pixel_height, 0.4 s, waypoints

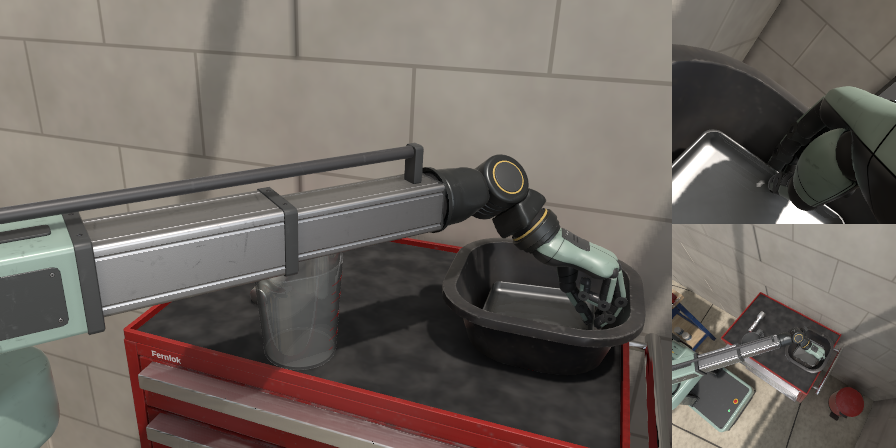R 353 475 759, 19 98 -10, 93 -21 -29, 0, tips 16 43 123, 24 56 126, 6 55 125, -10 43 55. Camera 525, 0 40 91, 100 0 0

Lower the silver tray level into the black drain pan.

R589320041497500494500t500523489i497485493m499485492r500500500
